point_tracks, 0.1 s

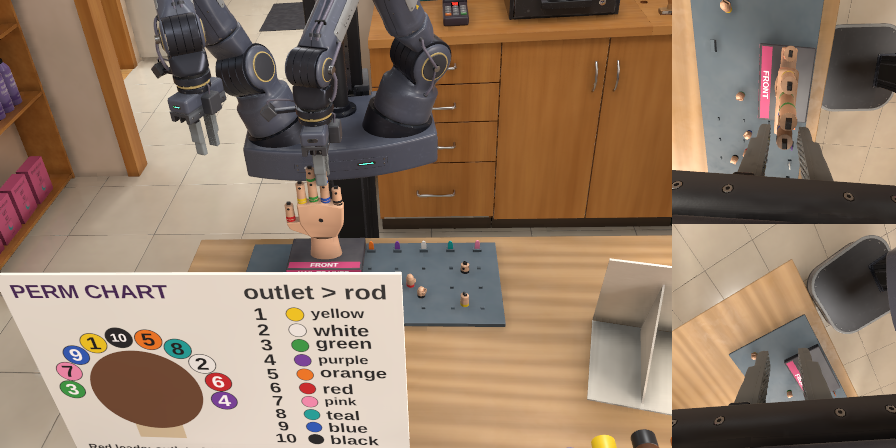R -253 -158 1374, 10 81 58, 50 -54 68, 29. L -26 -97 1365, 9 81 58, 11 -59 80, 27. Camera 1737, -9 -81 -58
0: (193.7, 86.9, 1.305)
1: (199.0, 148.8, 1.358)
2: (214.2, 137.3, 1.391)
10: (314.9, 118.7, 1.296)
11: (323.1, 167.2, 1.384)
12: (320.1, 179.9, 1.347)

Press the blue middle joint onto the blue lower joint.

0: (193.8, 87.0, 1.305)
1: (199.1, 148.9, 1.358)
2: (214.3, 137.4, 1.391)
10: (314.5, 118.3, 1.296)
11: (322.9, 166.6, 1.386)
12: (319.8, 179.7, 1.347)
